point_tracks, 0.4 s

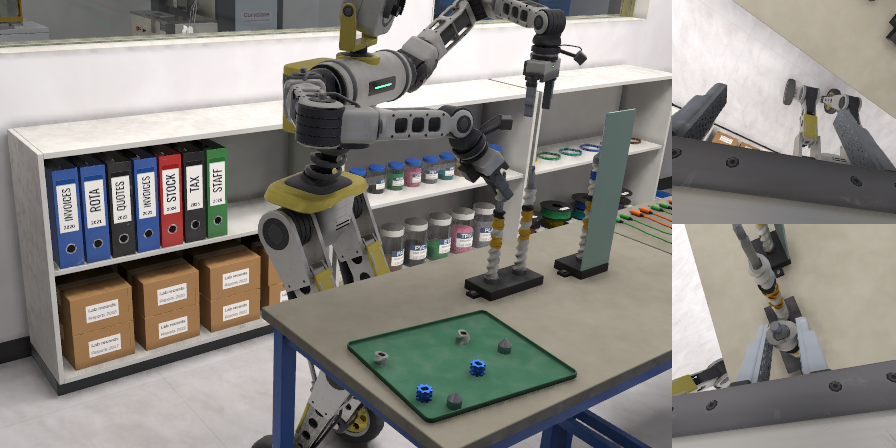R 349 -70 1641, 57 62 54, 41 34 -84, 25. L 504 -290 1955, -4 93 36, -56 27 -78, 110. Base. Camera 741, 4 -93 -36
0: (473.8, 151.2, 1.577)
1: (495.0, 186.2, 1.660)
2: (507.7, 192.9, 1.622)
10: (543.5, 58.4, 1.912)
11: (527.2, 111.1, 1.904)
12: (546.0, 102.8, 2.006)
base: (0.000, 0.000, 0.000)

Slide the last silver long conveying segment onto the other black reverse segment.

0: (472.5, 162.4, 1.585)
1: (497.1, 198.5, 1.658)
2: (502.8, 201.6, 1.641)
